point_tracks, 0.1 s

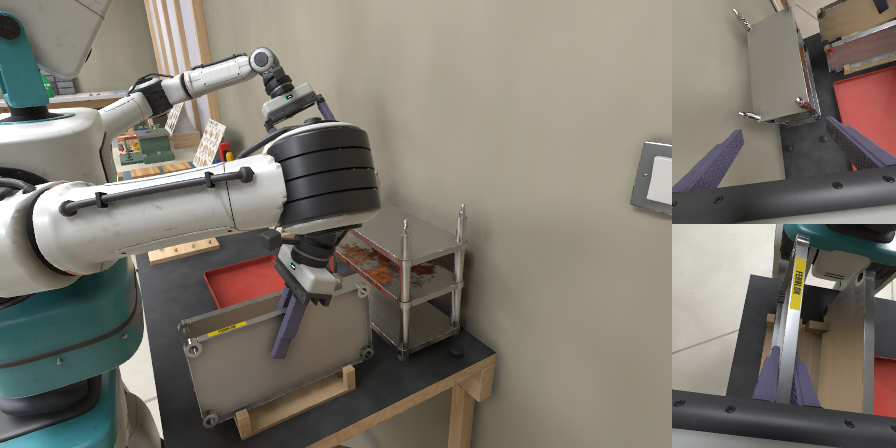R -101 211 692, -34 92 20, -47 -35 81, 14. L -42 -173 1001, 51 86 6, -82 51 -27, 127. Base. Camera 582, -5 -92 -38
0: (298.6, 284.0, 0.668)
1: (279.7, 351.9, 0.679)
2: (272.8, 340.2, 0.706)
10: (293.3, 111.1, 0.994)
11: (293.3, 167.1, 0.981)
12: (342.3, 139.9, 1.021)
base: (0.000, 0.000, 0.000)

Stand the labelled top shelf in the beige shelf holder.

0: (298.4, 282.6, 0.668)
1: (278.0, 348.1, 0.685)
2: (273.9, 341.1, 0.701)
10: (293.2, 111.0, 0.994)
11: (293.2, 167.0, 0.981)
12: (342.2, 139.8, 1.021)
